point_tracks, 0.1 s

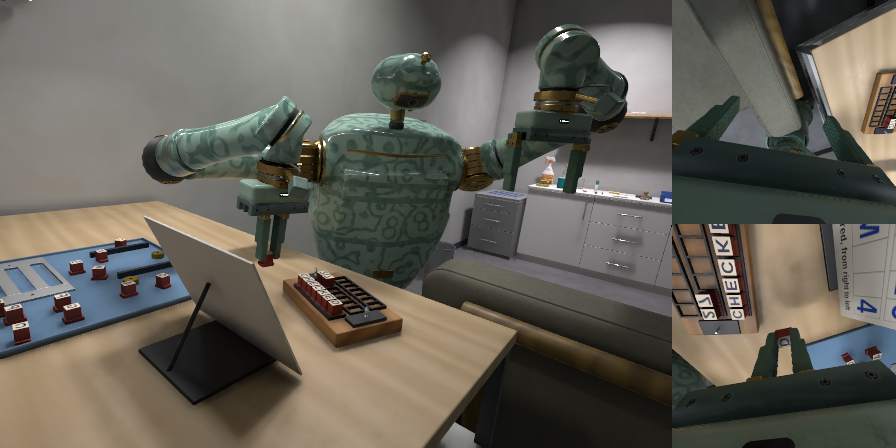R -116 47 638, -17 95 27, -73 7 -68, 17. L 353 -67 648, -6 97 25, -98 -1 -20, 110. Base. Camera 301, 6 -97 -24
0: (275.9, 181.8, 0.606)
1: (276.2, 249.5, 0.651)
2: (257.9, 252.0, 0.626)
10: (553.5, 111.9, 0.619)
11: (505.8, 182.8, 0.635)
12: (571.4, 185.3, 0.661)
base: (0.000, 0.000, 0.000)

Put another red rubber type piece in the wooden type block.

0: (315.2, 186.6, 0.589)
1: (312.4, 255.9, 0.632)
2: (295.6, 257.5, 0.613)
10: (553.5, 111.8, 0.619)
11: (505.7, 182.5, 0.635)
12: (571.2, 185.2, 0.661)
